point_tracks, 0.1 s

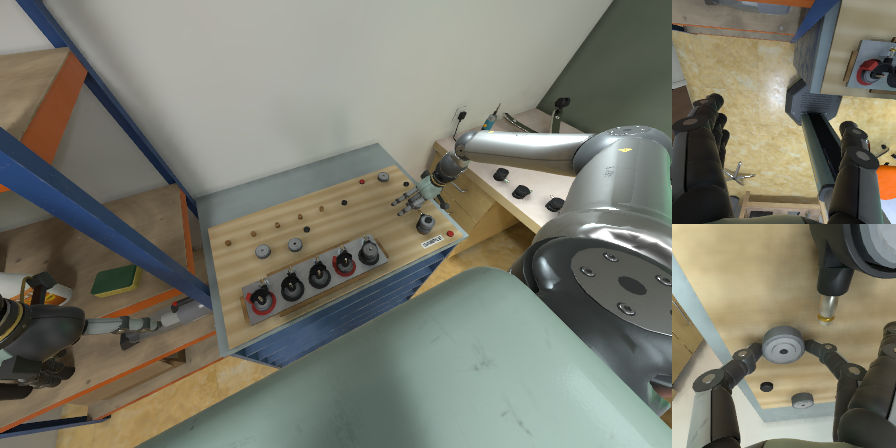R 318 -86 885, -16 41 90, -89 33 -31, 46, tips 0 -33 145, 23 102 129, 0 31 147, -23 102 130. L -410 214 395, 0 58 81, 90 -35 25, 126, tips 0 76 145, 23 -74 147, 0 -74 147, -23 -74 147. Base. Camera 1552, 0 -58 -81
0: (432.2, 184.1, 0.777)
1: (422.1, 198.7, 0.895)
2: (409.0, 203.8, 0.875)
3: (0.000, -0.033, 0.145)
4: (0.023, 0.102, 0.129)
5: (0.000, 0.031, 0.147)
6: (-0.023, 0.102, 0.130)
10: (26.9, 331.5, 0.298)
11: (148.8, 325.2, 0.414)
12: (52.2, 365.8, 0.377)
13: (0.000, 0.076, 0.145)
14: (0.023, -0.074, 0.147)
15: (0.000, -0.074, 0.147)
16: (-0.023, -0.074, 0.147)
base: (0.000, 0.000, 0.000)

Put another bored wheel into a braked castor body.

0: (432.2, 183.7, 0.776)
1: (420.5, 199.0, 0.891)
2: (410.5, 202.8, 0.876)
3: (0.000, -0.029, 0.144)
4: (0.023, 0.097, 0.134)
5: (0.000, 0.025, 0.145)
6: (-0.023, 0.096, 0.135)
10: (26.9, 331.5, 0.298)
11: (148.9, 325.1, 0.414)
12: (52.3, 365.7, 0.377)
